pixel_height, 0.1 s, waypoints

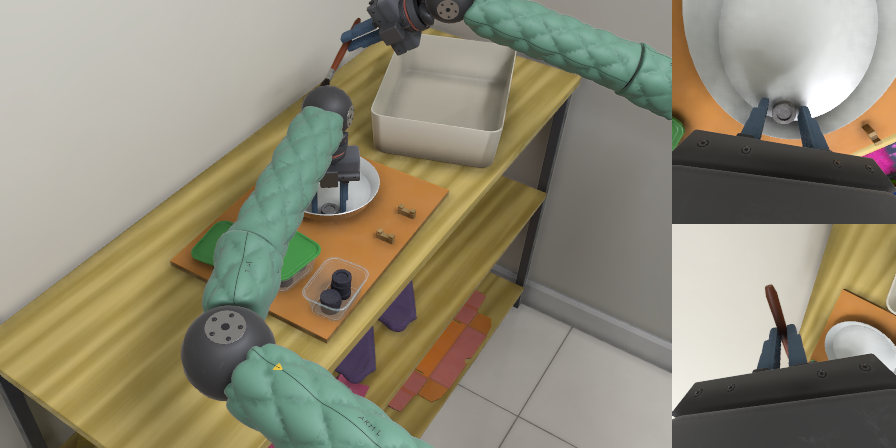R 28 712 1286, -82 53 23, 54 84 2, 11. L -13 940 1083, 0 100 1, 100 0 5, 42. Camera 972, 0 67 74, 100 0 0

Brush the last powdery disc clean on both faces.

R350039261500500500489 L328204031499501500494
